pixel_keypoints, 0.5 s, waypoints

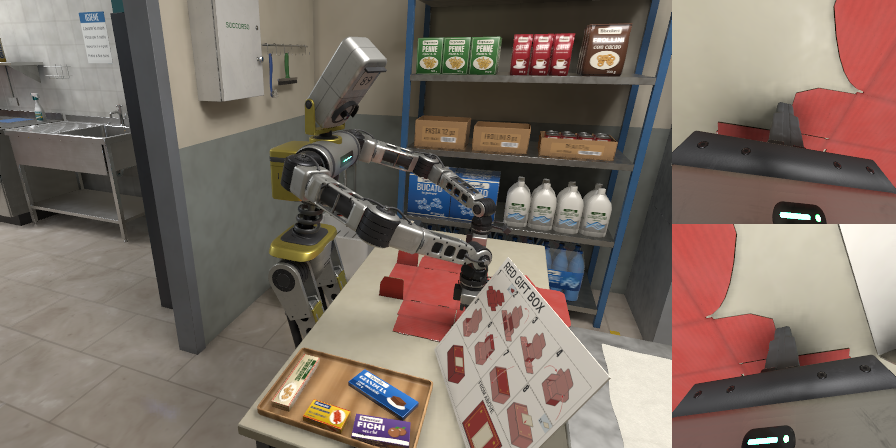R 361 276 1180, 0 93 36, -35 34 -87, 0. L 500 139 1528, 1 93 37, -35 35 -87, 0. Base. Camera 700, 0 -93 -36

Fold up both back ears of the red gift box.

R634586501630640501629646501 L643507496638556496639553496 B500500500
